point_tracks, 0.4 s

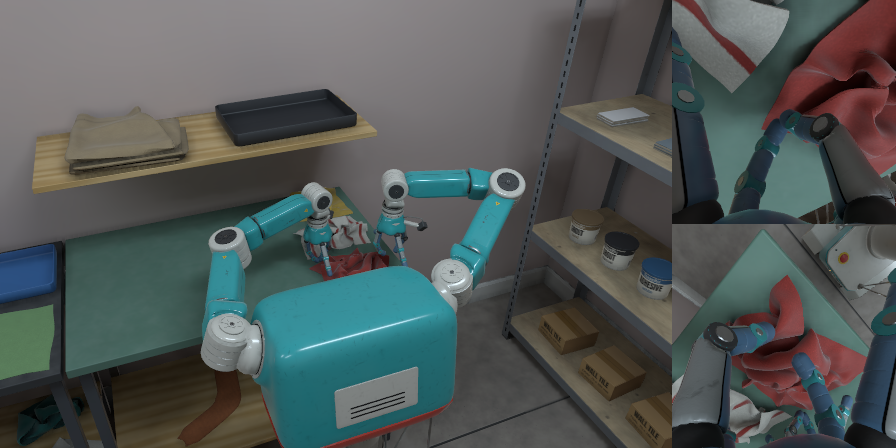R 154 76 1629, -1 84 54, -93 19 -32, 24, tips 0 -19 123, 94 0 111, 0 18 123, -92 0 112. L -52 103 1708, 1 83 55, 93 -21 30, 0, tips 0 5 123, 89 0 115, 0 -5 124, -93 0 112. Base. Camera 1858, 0 -83 -55
0: (391.3, 214.1, 1.563)
1: (395.5, 247.9, 1.636)
2: (381.7, 251.1, 1.622)
3: (0.000, -0.019, 0.123)
4: (0.094, 0.000, 0.111)
5: (0.000, 0.018, 0.123)
6: (-0.092, 0.000, 0.112)
10: (316.6, 224.2, 1.642)
11: (320.8, 256.5, 1.711)
12: (314.6, 258.1, 1.705)
13: (0.000, 0.005, 0.123)
14: (0.089, 0.000, 0.115)
15: (0.000, -0.005, 0.124)
16: (-0.093, 0.000, 0.112)
base: (0.000, 0.000, 0.000)

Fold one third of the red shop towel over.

0: (391.3, 214.1, 1.563)
1: (395.5, 247.9, 1.636)
2: (381.6, 251.1, 1.622)
4: (0.097, 0.000, 0.108)
5: (0.000, 0.019, 0.123)
6: (-0.095, 0.000, 0.109)
10: (317.5, 224.3, 1.642)
11: (321.9, 256.5, 1.712)
12: (314.6, 258.4, 1.704)
13: (0.000, 0.014, 0.123)
14: (0.094, 0.000, 0.111)
15: (0.000, -0.013, 0.124)
16: (-0.094, 0.000, 0.111)
